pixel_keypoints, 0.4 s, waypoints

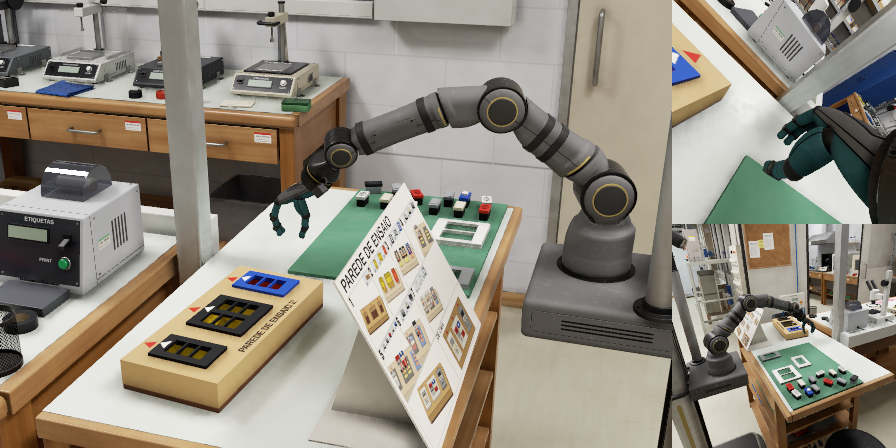R -92 15 1821, 1 92 38, -92 -15 37, 35, tips 13 16 104, 18 63 105, 3 64 105. Base. Camera 793, 0 -93 -38

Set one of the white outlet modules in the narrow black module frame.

R483402571497483570470478569t500499500i500500500m500500500
